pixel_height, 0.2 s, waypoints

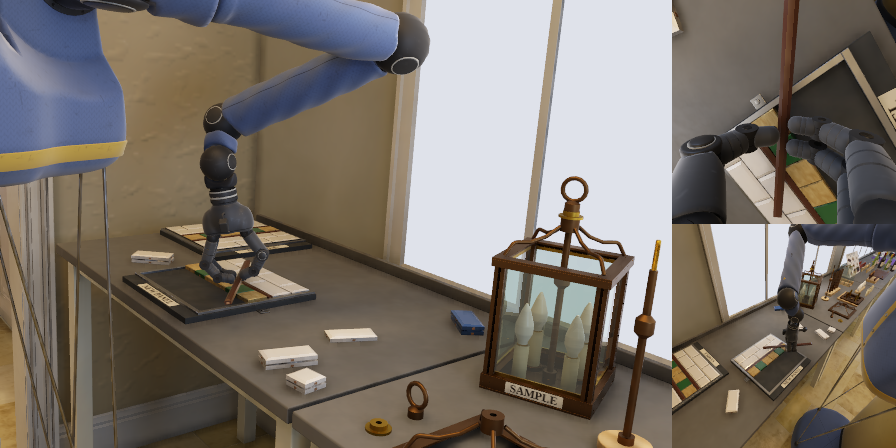R -189 489 1545, 19 98 -1, -98 19 1, 8, tips 0 -17 159, 15 14 160, -15 14 160. Base. Camera 553, 1 22 98, 100 -6 0

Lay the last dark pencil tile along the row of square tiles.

R229275064501482496492t500507496i500494497m500494497 B500500500
